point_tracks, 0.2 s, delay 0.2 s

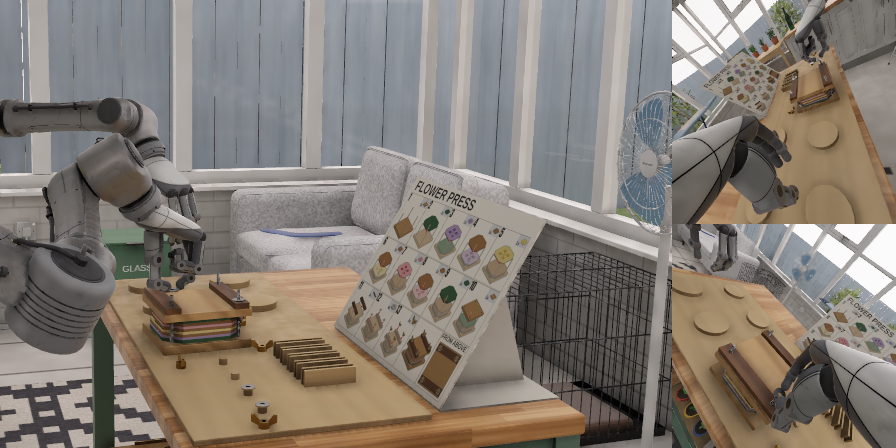R -253 101 1641, -1 98 20, 75 -12 65, 1, tips 18 39 123, 19 66 124, 7 47 73, -11 45 65. L -323 21 1998, -3 98 18, -78 -14 62, 34, tips 14 -26 134, 25 -75 135, 6 -76 135, -11 -76 131. Base. Camera 526, 3 -98 -19
0: (171.0, 211.9, 1.617)
1: (166.5, 288.8, 1.634)
2: (178.3, 286.6, 1.648)
3: (0.018, 0.039, 0.123)
4: (0.019, 0.066, 0.124)
5: (0.007, 0.047, 0.073)
6: (-0.011, 0.045, 0.065)
10: (164.4, 171.2, 1.976)
11: (155.1, 232.0, 2.015)
12: (174.4, 236.1, 1.982)
13: (0.014, -0.026, 0.134)
14: (0.025, -0.075, 0.135)
15: (0.006, -0.076, 0.135)
16: (-0.011, -0.076, 0.131)
base: (0.000, 0.000, 0.000)

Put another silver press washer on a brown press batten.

0: (168.6, 215.6, 1.610)
1: (165.4, 292.2, 1.631)
2: (176.4, 289.7, 1.644)
3: (0.018, 0.043, 0.122)
4: (0.019, 0.060, 0.122)
6: (-0.011, 0.044, 0.065)
10: (164.3, 171.2, 1.976)
11: (155.1, 232.0, 2.015)
12: (174.3, 236.1, 1.982)
13: (0.015, -0.026, 0.134)
14: (0.025, -0.076, 0.135)
15: (0.006, -0.076, 0.136)
